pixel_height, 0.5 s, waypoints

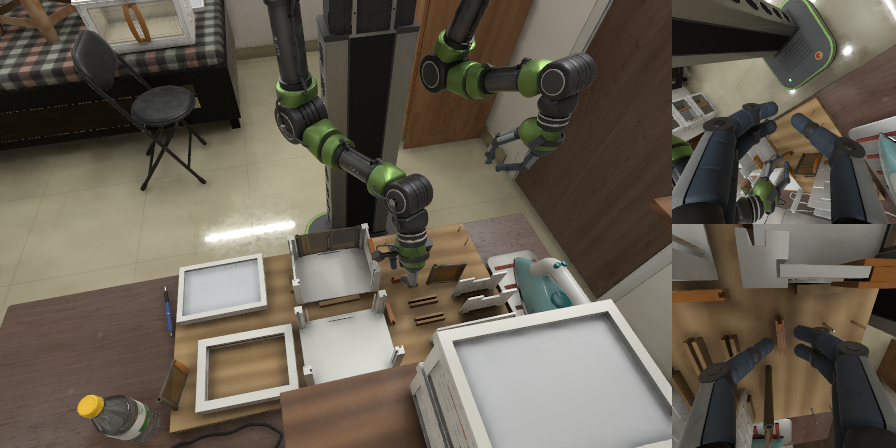R 148 775 434, -3 99 12, -27 -12 96, 22, tips 0 -20 146, 12 19 147, -12 18 147. L 385 626 652, -46 87 20, 70 49 -52, 14, tips 0 16 146, 12 -15 146, -12 -15 146. Base. Camera 842, -1 80 60, 100 1 0

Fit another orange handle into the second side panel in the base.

R402276039499502500499t500500500i500500500m500500500 L496161217500500500501t500500500i500500500m500500500 B500500500
